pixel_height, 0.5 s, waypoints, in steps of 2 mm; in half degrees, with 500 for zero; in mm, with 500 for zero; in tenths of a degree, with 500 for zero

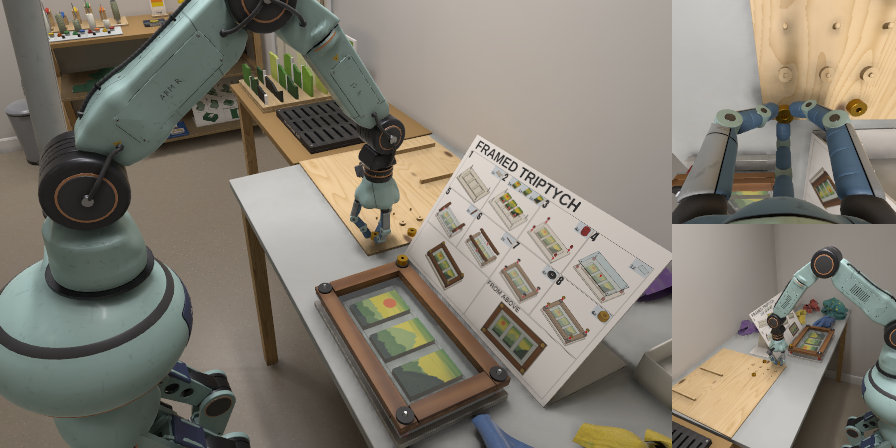R 83 638 838, 0 100 0, 99 0 -13, 15, tips 0 -15 146, 14 7 147, -14 7 146. Base. Camera 1478, 0 59 81, 100 1 0

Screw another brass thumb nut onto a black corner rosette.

R377230440500465500485t500512495i481490489m517493491 B500500500
